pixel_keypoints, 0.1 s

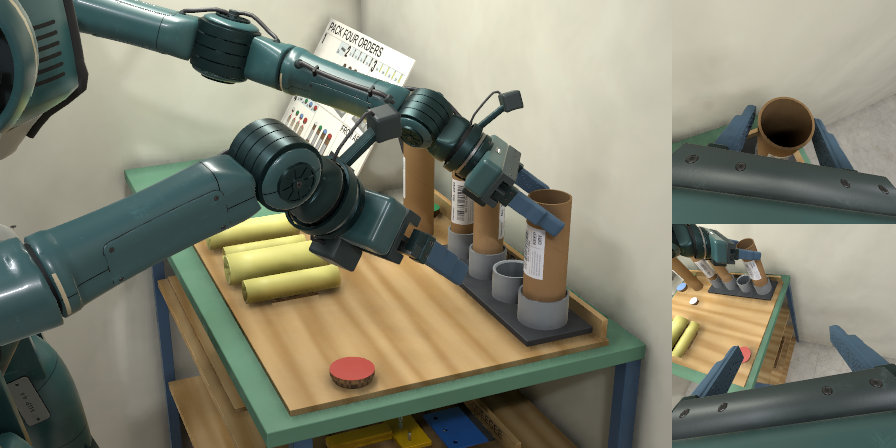R 68 28 952, 57 37 74, 70 25 -66, 110. L 280 -13 1267, 81 58 4, -23 38 -90, 69. Base. Camera 656, -3 -92 -38

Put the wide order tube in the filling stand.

R499472500 L623382500696484498699445503
